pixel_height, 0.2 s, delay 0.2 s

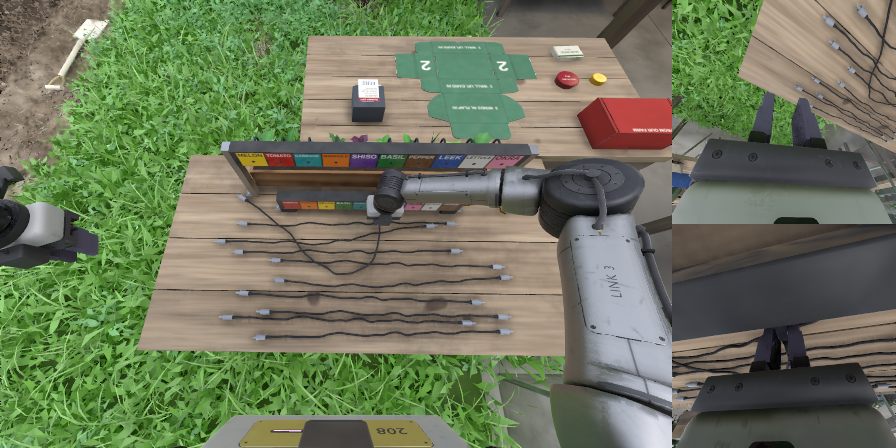R 134 684 284, 0 100 -1, 100 0 -1, 12. L -450 407 114, 0 100 0, 94 0 34, 25. Base. Head 0 69. Camera 740, 0 93 36, 100 0 0

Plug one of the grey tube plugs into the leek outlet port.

R378208059500500500488 B500500500 E500500
